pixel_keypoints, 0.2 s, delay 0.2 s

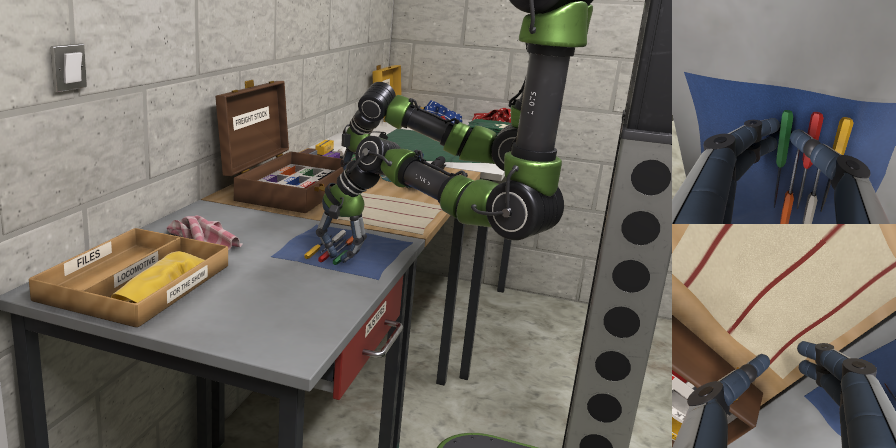R 51 -105 1828, -4 94 33, 54 30 -79, 30, tips 0 -24 146, 12 23 147, -12 23 147. L 9 61 1532, -6 94 32, -93 -17 32, 13, tips 0 16 146, 12 -14 147, -12 -14 147. Base. Camera 1381, 5 -94 -33

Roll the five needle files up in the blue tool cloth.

R509381474498446474515455475t500500500i500501500m500501500 L499443498484519500506524496t500509500i500490500m500491500 B500500500
